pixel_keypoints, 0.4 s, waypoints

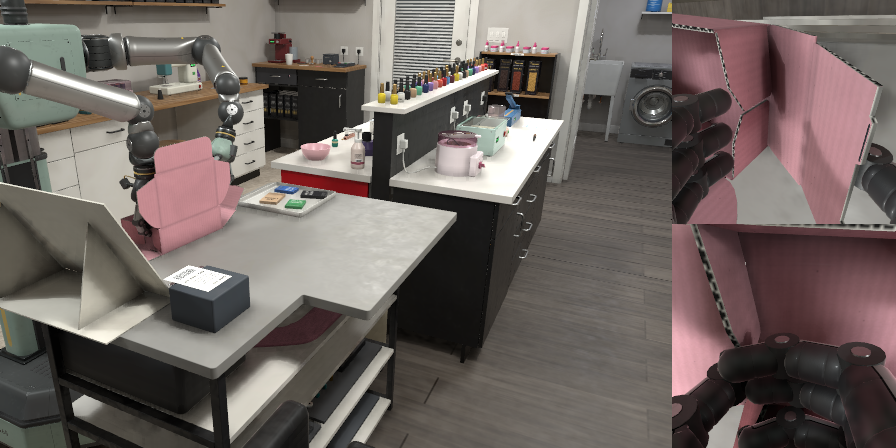R -481 18 1458, -1 94 35, 42 -31 85, 0, tips 0 -15 140, 23 -20 113, 0 -13 123, -23 -18 109. L -364 -109 1654, -20 97 -10, 49 19 85, 66, tips 0 43 145, 23 -41 146, 0 -41 146, -23 -41 147. Base. Camera 588, 1 -93 -36

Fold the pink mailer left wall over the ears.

R311449502313515503319512503t500507497i500506509m500498500r500504508 L379376467379441465360432469t500499500m500500500r500500500 B500500500
